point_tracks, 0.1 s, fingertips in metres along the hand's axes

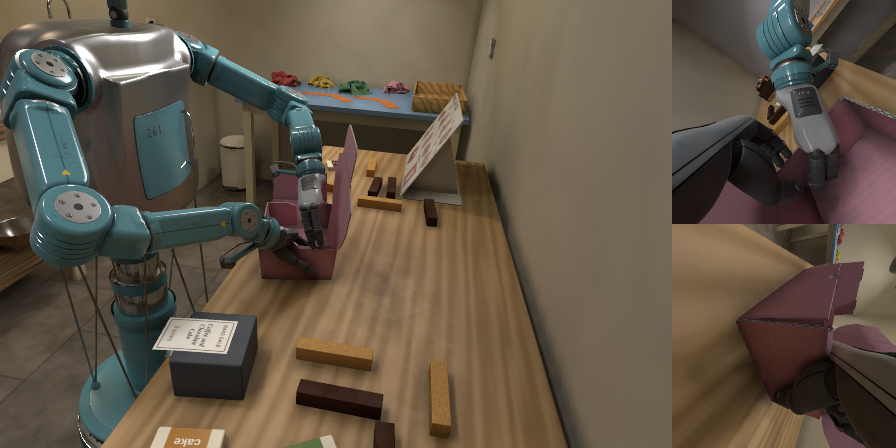R -54 101 996, 66 72 21, 12 -38 91, 6, tips 13 45 123, 21 65 124, 4 66 124. L -46 31 995, 16 94 29, -6 -28 96, 31, tips 15 -24 124, 21 -72 126, 4 -69 125. Base. Camera 576, 5 -89 -46
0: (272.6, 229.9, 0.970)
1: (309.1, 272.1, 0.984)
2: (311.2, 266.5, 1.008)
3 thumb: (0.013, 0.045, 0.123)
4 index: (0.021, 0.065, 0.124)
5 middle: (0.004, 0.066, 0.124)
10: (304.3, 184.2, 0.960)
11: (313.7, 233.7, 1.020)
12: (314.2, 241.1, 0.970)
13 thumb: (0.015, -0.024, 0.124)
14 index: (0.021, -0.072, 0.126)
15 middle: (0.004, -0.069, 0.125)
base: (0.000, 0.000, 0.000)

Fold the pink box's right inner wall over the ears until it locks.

0: (271.7, 234.5, 0.972)
1: (309.5, 274.9, 0.989)
2: (311.0, 270.4, 1.008)
3 thumb: (0.016, 0.059, 0.117)
4 index: (0.021, 0.063, 0.123)
5 middle: (0.004, 0.063, 0.123)
10: (304.8, 190.9, 0.967)
11: (313.8, 238.8, 1.029)
12: (314.2, 246.8, 0.983)
14 index: (0.021, -0.055, 0.122)
15 middle: (0.004, -0.080, 0.128)
